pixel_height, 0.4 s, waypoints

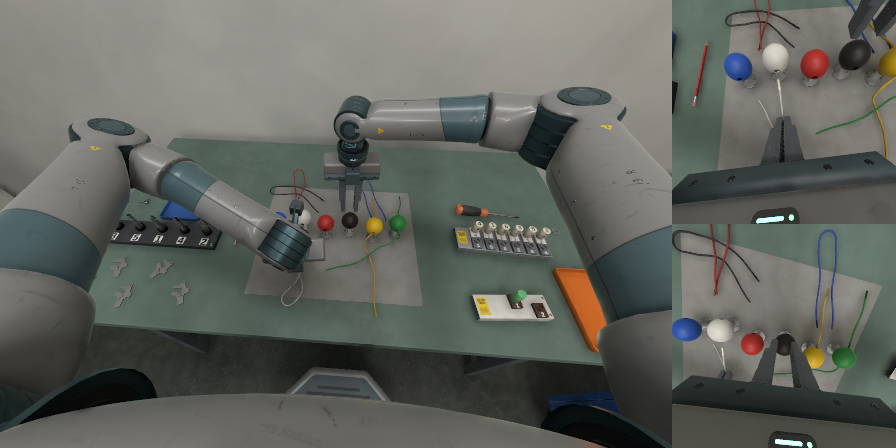R 37 536 463, 0 100 -1, 100 0 1, 24. L -92 597 339, -3 90 44, 100 0 6, 3. Base. Camera 647, 0 80 60, 100 0 0

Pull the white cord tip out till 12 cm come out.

L301249050500500500497 B500500500
